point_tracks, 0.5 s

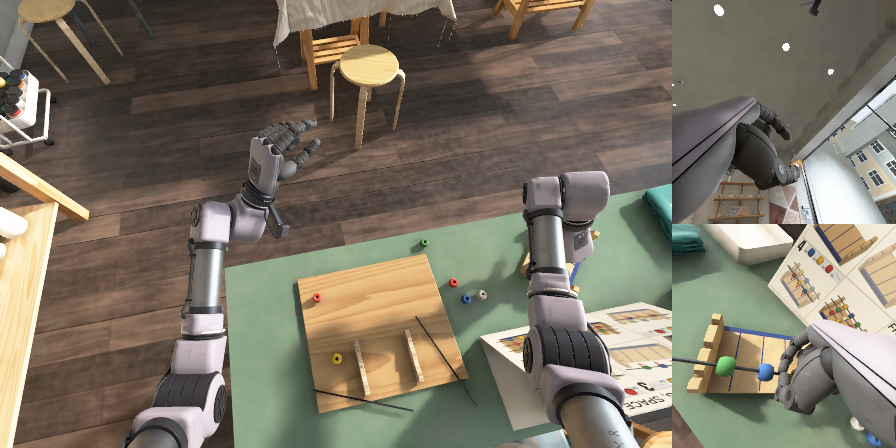R 527 50 786, 0 14 99, 50 86 -12, 0, tips 16 39 108, 21 51 110, 5 44 68, -12 41 60, -27 39 54. L -46 -164 589, 76 -62 20, 16 47 87, 23, tips 15 -20 124, 23 -73 126, 5 -44 74, -11 -40 66, -27 -38 59. Base. Head 0 65. Camera 806, 0 -43 -90
0: (590.5, 238.9, 0.668)
1: (549.4, 240.0, 0.788)
2: (554.3, 247.1, 0.785)
3: (0.016, 0.039, 0.108)
4: (0.021, 0.051, 0.110)
5: (0.005, 0.044, 0.068)
6: (-0.012, 0.041, 0.060)
7: (-0.027, 0.039, 0.054)
10: (256.6, 172.2, 0.566)
11: (312.2, 141.4, 0.608)
12: (306.7, 124.5, 0.571)
13: (0.015, -0.020, 0.124)
14: (0.023, -0.073, 0.126)
15: (0.005, -0.044, 0.074)
16: (-0.011, -0.040, 0.066)
17: (-0.027, -0.038, 0.059)
base: (0.000, 0.000, 0.000)
head: (0.000, 1.128)

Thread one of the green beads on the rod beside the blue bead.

0: (588.2, 235.4, 0.683)
1: (544.7, 242.2, 0.800)
2: (549.8, 249.0, 0.797)
3: (0.018, 0.045, 0.105)
4: (0.021, 0.047, 0.108)
5: (0.005, 0.044, 0.069)
6: (-0.011, 0.041, 0.060)
7: (-0.027, 0.039, 0.055)
10: (256.7, 172.2, 0.566)
11: (312.4, 141.4, 0.608)
12: (306.8, 124.4, 0.571)
13: (0.014, -0.020, 0.124)
15: (0.005, -0.043, 0.074)
